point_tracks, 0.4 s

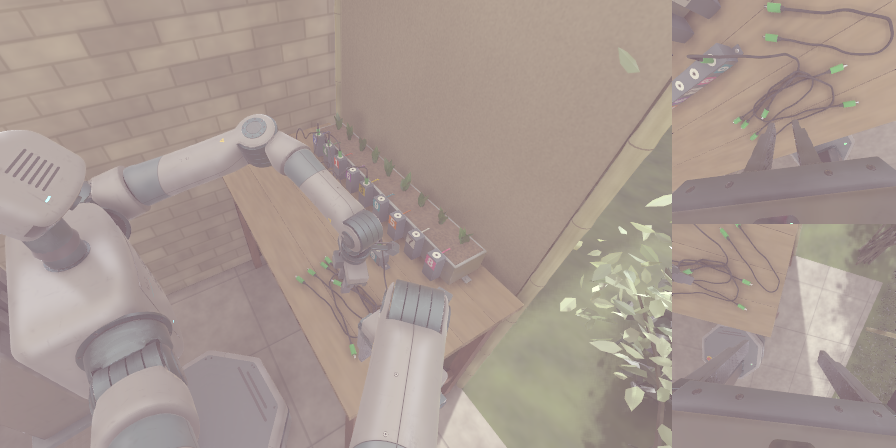R 95 285 589, 1 69 73, 59 58 -56, 128. L 22 158 905, -12 55 82, 16 83 -54, 30. Base. Camera 885, -1 -69 -73
0: (397.9, 358.2, 0.502)
1: (362.6, 351.4, 0.631)
2: (419.9, 423.7, 0.548)
10: (350.0, 261.1, 0.806)
11: (344.8, 290.3, 0.891)
12: (341.6, 273.0, 0.918)
base: (0.000, 0.000, 0.000)

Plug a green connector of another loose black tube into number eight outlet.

0: (397.9, 358.1, 0.502)
1: (362.6, 351.4, 0.631)
2: (420.0, 423.6, 0.548)
10: (350.8, 273.0, 0.768)
11: (354.5, 303.4, 0.851)
12: (338.0, 292.7, 0.867)
